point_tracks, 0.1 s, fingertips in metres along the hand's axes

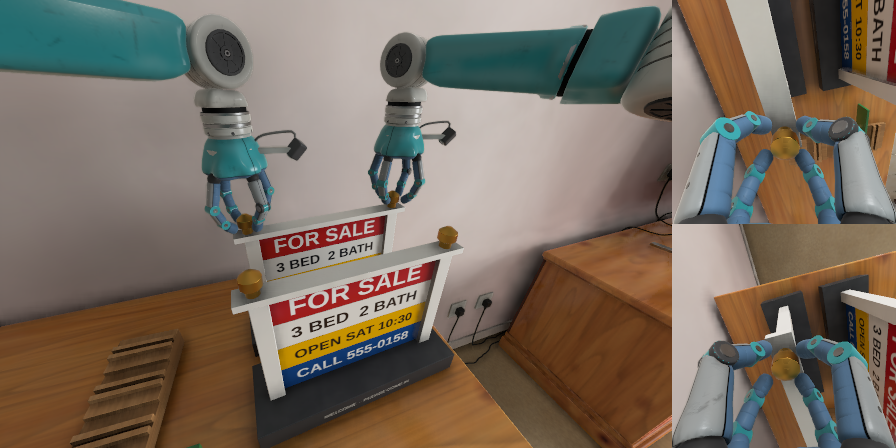R 111 -58 470, 0 88 48, -64 37 -68, 35, tips 0 -24 123, 24 0 123, 0 24 123, -25 0 123. L -142 -7 383, 0 88 48, 80 29 -53, 35, tips 0 24 123, 24 0 123, 0 -24 123, -24 0 123. Base. Head -12 29. Camera 441, 0 -88 -48
0: (400.1, 127.3, 0.413)
1: (398.3, 189.2, 0.489)
2: (385.0, 197.2, 0.452)
3 thumb: (0.000, -0.024, 0.123)
4 index: (0.024, 0.000, 0.123)
5 middle: (0.000, 0.024, 0.123)
6 ring: (-0.025, 0.000, 0.123)
10: (229.9, 139.4, 0.326)
11: (256.6, 223.4, 0.368)
12: (235.7, 213.7, 0.398)
13 thumb: (0.000, 0.024, 0.123)
14 index: (0.024, 0.000, 0.123)
15 middle: (0.000, -0.024, 0.123)
16 ring: (-0.024, 0.000, 0.123)
base: (0.000, 0.000, 0.000)
head: (-0.202, 0.501)

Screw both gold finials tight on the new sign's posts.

0: (399.9, 127.0, 0.413)
1: (392.0, 188.0, 0.494)
2: (391.7, 198.2, 0.447)
10: (229.5, 139.1, 0.325)
11: (261.2, 219.5, 0.379)
12: (228.9, 216.7, 0.387)
